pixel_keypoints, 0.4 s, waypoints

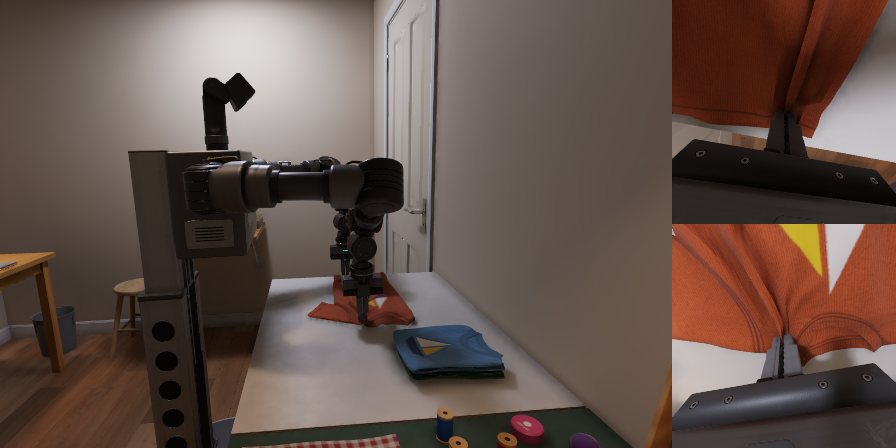R 75 265 1058, 3 98 18, 100 -4 8, 3. L 36 199 1420, 2 98 18, -100 4 -8, 3. Base. Camera 468, -2 -98 -18

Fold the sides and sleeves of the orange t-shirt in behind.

R526574498524634498529633498 L509528500507573501510574500 B500500500
